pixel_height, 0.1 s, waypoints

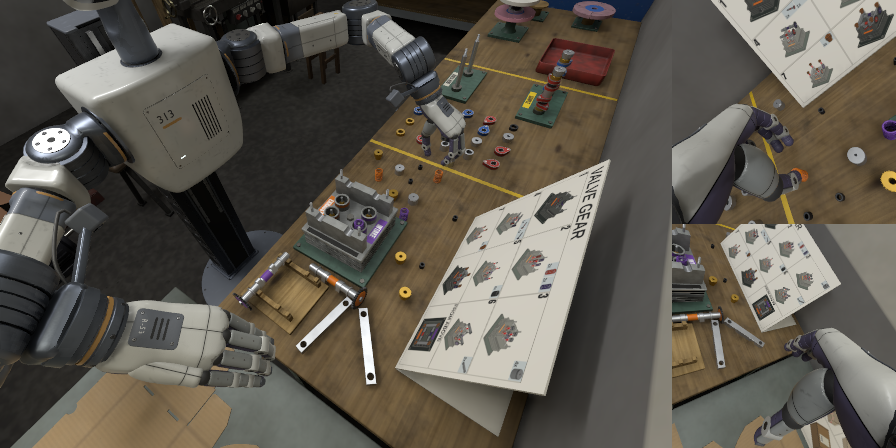R -170 405 112, 0 100 0, 100 0 6, 96, tips 15 -12 123, 21 106 124, 4 106 125, -13 107 122, -28 104 102. L 214 541 599, 0 100 0, -80 0 60, 31, tips 15 -24 125, 24 -70 125, 6 -70 125, -10 -40 66, -21 -39 60. Camera 657, -5 80 60, 100 6 0

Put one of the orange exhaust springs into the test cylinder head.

R219349251500500499500t500500500i500500500r500500500l500500500 L441160072500500500499t500500500i500500500m500500500r500500500l500500499
